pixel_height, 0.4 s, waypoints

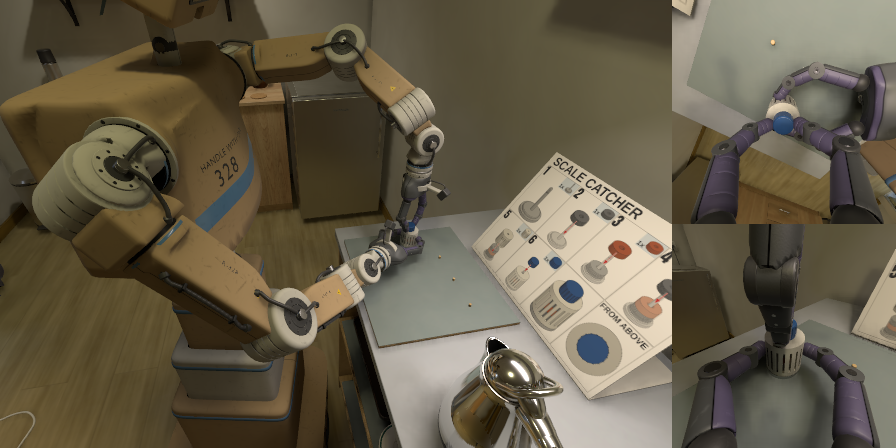R 187 584 731, 59 21 78, 80 0 -60, 37, tips 0 -27 145, 0 27 146. L 189 548 736, -1 100 0, -70 -1 -71, 21, tips 0 18 146, 0 -19 147. Base. Camera 623, 0 60 80, 100 0 0

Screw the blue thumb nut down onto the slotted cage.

R407235039500500500485t500516495i500477492 L409223075501426500508t500504500i500496500 B500500500
